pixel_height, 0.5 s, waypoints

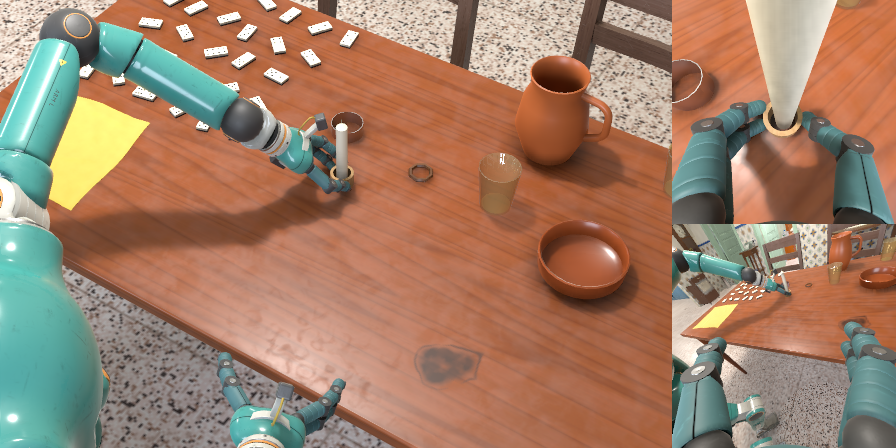R -82 1184 818, 9 34 94, 95 24 -18, 126, tips 0 -75 146, 12 74 147, -12 74 147. L -7 1404 1405, 68 71 17, 22 2 -98, 36, tips 0 26 146, 12 -27 147, -12 -27 147. Camera 1427, -1 74 68, 100 1 0

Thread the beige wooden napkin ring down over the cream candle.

R280378243 L339174022500500500484t500494498i500506498m500505499
